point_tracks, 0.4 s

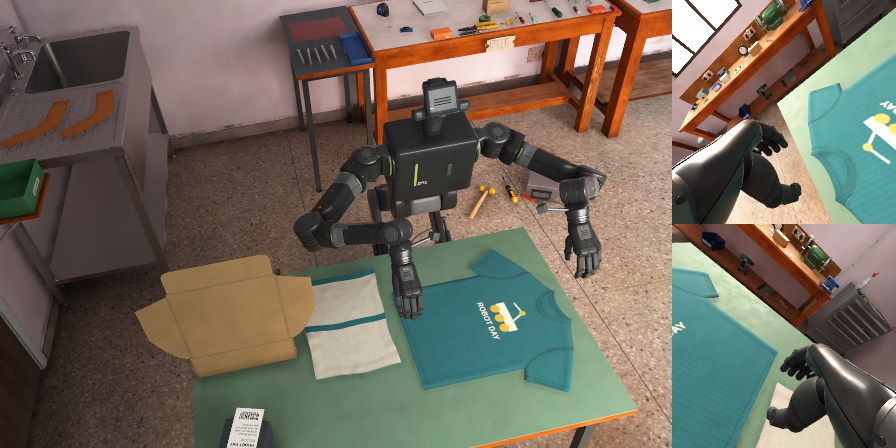R 218 228 1695, 8 72 69, 19 67 -72, 56, tips 15 13 124, 21 83 126, 4 84 125, -12 85 122, -27 87 109. L 690 120 1726, 8 72 69, -19 -67 72, 56, tips 15 -13 124, 21 -83 126, 4 -84 125, -12 -85 122, -27 -87 109. Base. Camera 1499, -8 -73 -68
0: (411.7, 275.1, 1.612)
1: (407.6, 292.8, 1.722)
2: (415.1, 313.2, 1.667)
3: (0.015, 0.013, 0.124)
4: (0.021, 0.083, 0.126)
5: (0.004, 0.084, 0.125)
6: (-0.012, 0.085, 0.122)
7: (-0.027, 0.087, 0.109)
10: (581.0, 235.2, 1.643)
11: (566.3, 255.1, 1.753)
12: (578.7, 273.9, 1.699)
13: (0.015, -0.013, 0.124)
14: (0.021, -0.083, 0.126)
15: (0.004, -0.084, 0.125)
16: (-0.012, -0.085, 0.122)
17: (-0.027, -0.087, 0.109)
base: (0.000, 0.000, 0.000)

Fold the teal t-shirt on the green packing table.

0: (418.6, 297.2, 1.595)
1: (413.9, 313.5, 1.706)
2: (422.0, 335.6, 1.648)
3: (0.015, 0.010, 0.124)
4: (0.021, 0.084, 0.126)
5: (0.004, 0.085, 0.125)
7: (-0.027, 0.086, 0.109)
10: (575.7, 263.4, 1.629)
11: (561.1, 281.6, 1.740)
12: (574.1, 302.2, 1.682)
13: (0.015, -0.009, 0.124)
14: (0.021, -0.084, 0.126)
16: (-0.012, -0.084, 0.122)
17: (-0.027, -0.086, 0.109)
